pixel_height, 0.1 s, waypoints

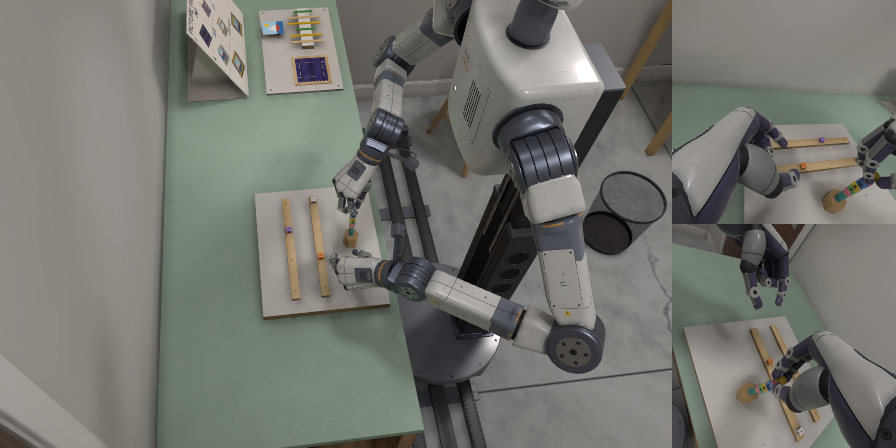R 87 1202 851, 1 100 0, -69 1 -72, 4, tips 15 36 124, 24 53 125, 6 57 126, -10 41 58, -22 41 52. L 63 1196 711, -17 67 72, 97 0 23, 20, tips 15 -22 124, 15 -71 126, 6 -43 74, -10 -41 66, -21 -39 59. Base. Camera 1388, 3 83 55, 100 -3 0

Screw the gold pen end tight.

R353206186501583502496t501513495i499495498m500492497r500500500l500500500 L344254191500500500501t500500500i500500500m500500500r500500499l500500500 B500500500
